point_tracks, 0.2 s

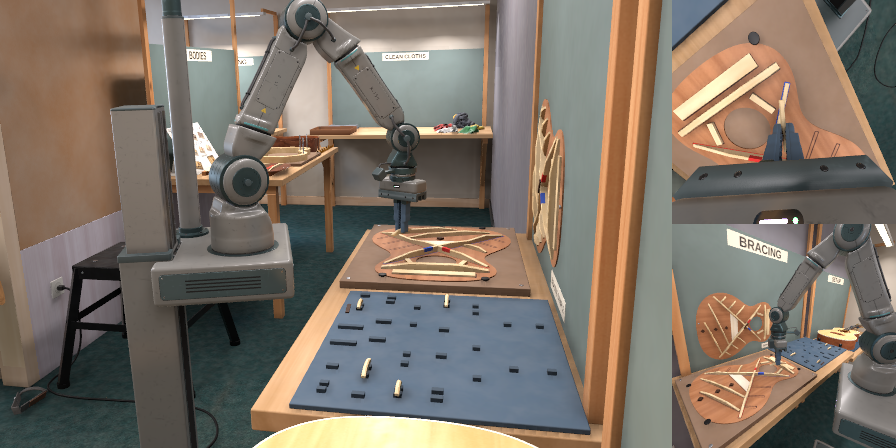R 164 8 1533, 2 97 24, -77 -14 63, 5. Base. Camera 482, -3 -97 -24
0: (401.3, 178.4, 1.504)
1: (405.1, 226.9, 1.525)
2: (396.6, 225.4, 1.540)
base: (0.000, 0.000, 0.000)

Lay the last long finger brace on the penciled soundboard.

0: (402.5, 177.7, 1.555)
1: (404.9, 224.5, 1.577)
2: (399.0, 223.2, 1.592)
